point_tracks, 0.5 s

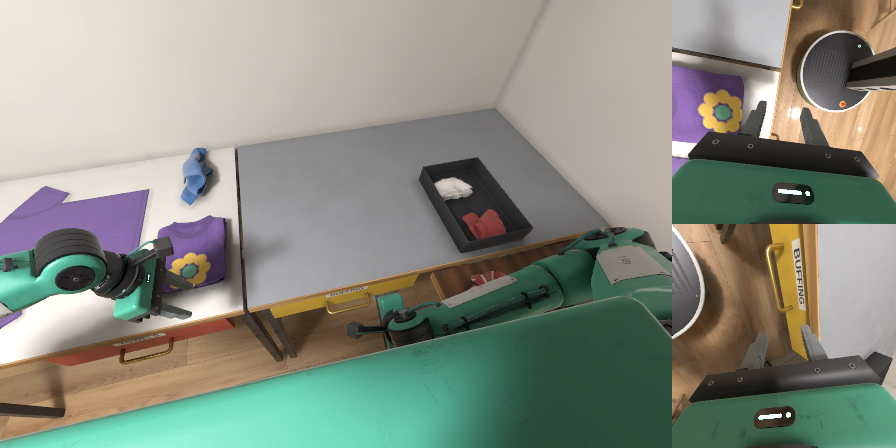R 109 210 702, -12 6 99, -19 -98 4, 50. L -302 150 574, 33 48 82, 24 79 -56, 51. Base. Head -12 54. Camera 1507, 0 -59 -81
0: (395.8, 323.2, 0.583)
1: (382.7, 323.7, 0.700)
2: (376.9, 295.2, 0.703)
10: (128.2, 279.4, 0.476)
11: (182.2, 315.8, 0.555)
12: (184.1, 282.3, 0.594)
base: (0.000, 0.000, 0.000)
head: (-0.211, 0.942)

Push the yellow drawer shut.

done
